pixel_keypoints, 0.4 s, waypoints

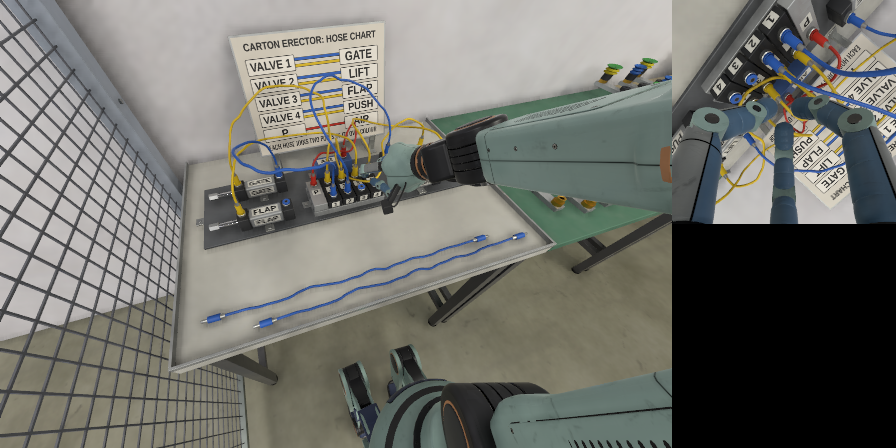R 83 -112 554, -44 -5 90, -41 -88 -25, 16, tips 0 -15 147, 14 8 146, -14 8 147. Base. Head -17 53. Camera 553, 0 -60 -80

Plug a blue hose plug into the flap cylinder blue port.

R601372254548414297544391306t500500500i500500500m499500500 B500500500
